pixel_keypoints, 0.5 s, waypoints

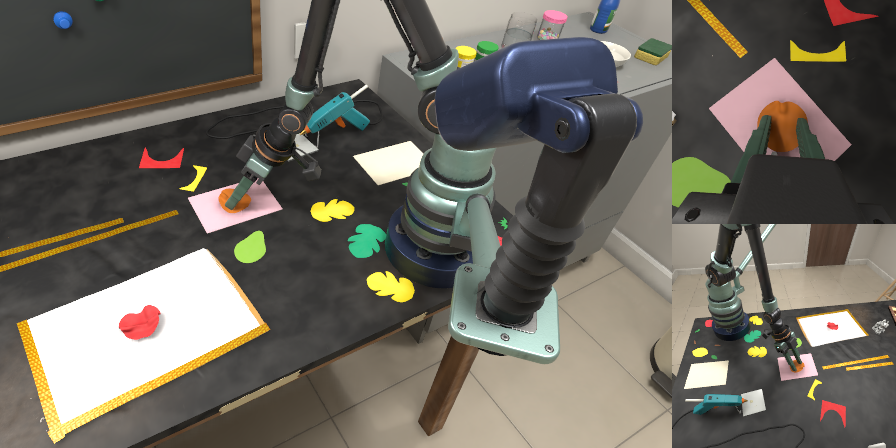R -187 -52 983, -53 51 67, 26 -66 71, 29. Camera 675, 7 -72 -69

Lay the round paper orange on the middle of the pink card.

R429390461397462467405440463
